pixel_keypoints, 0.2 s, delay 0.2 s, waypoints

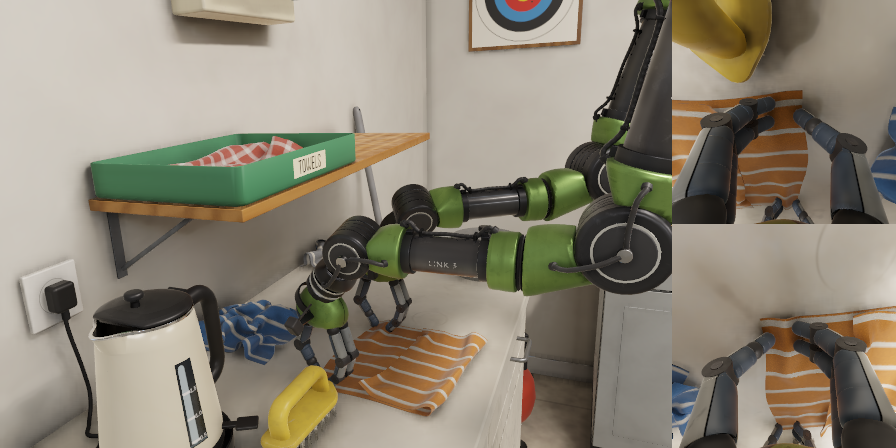R 92 188 1062, 7 96 26, 89 6 -46, 19, tips 0 -18 146, 12 17 147, -12 17 147. L -16 241 887, 6 97 25, -79 -11 60, 20, tips 0 19 145, 12 -18 147, -12 -18 147. Base. Camera 482, -5 -96 -26

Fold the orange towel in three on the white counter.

R546558499545645494556647500t500508500i500491500m500491500 L489622495488721490501728499t500494500i500507500m500507500 B500500500
